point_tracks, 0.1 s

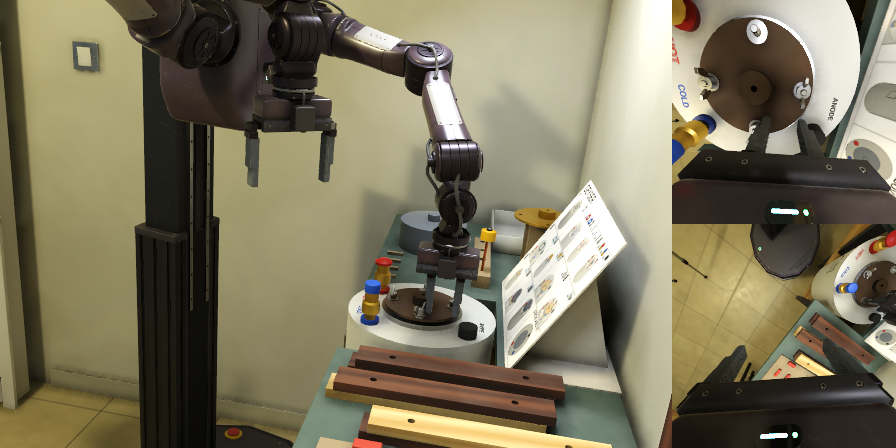R -72 -74 1075, -7 95 31, 88 -9 47, 110. L 201 158 1318, -6 95 32, 98 12 -17, 38. Base. Camera 1430, 6 -95 -31
0: (292.3, 96.6, 1.038)
1: (249.0, 177.4, 1.045)
2: (325.7, 172.5, 1.106)
10: (448.8, 247.5, 1.280)
11: (456.8, 309.2, 1.313)
12: (426.1, 304.7, 1.323)
base: (0.000, 0.000, 0.000)

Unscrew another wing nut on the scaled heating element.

0: (292.5, 96.2, 1.038)
1: (249.3, 177.0, 1.045)
2: (326.0, 172.1, 1.106)
10: (440.9, 244.2, 1.294)
11: (449.0, 305.4, 1.327)
12: (418.6, 300.9, 1.337)
